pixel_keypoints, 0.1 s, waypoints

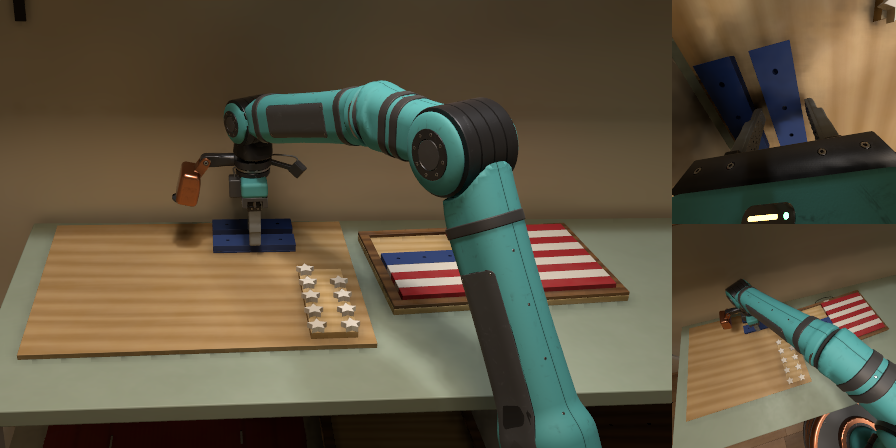R -156 14 1780, -2 90 43, 13 43 -89, 57. Camera 823, 5 -90 -43

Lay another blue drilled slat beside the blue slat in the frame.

R417429504417504503419530503
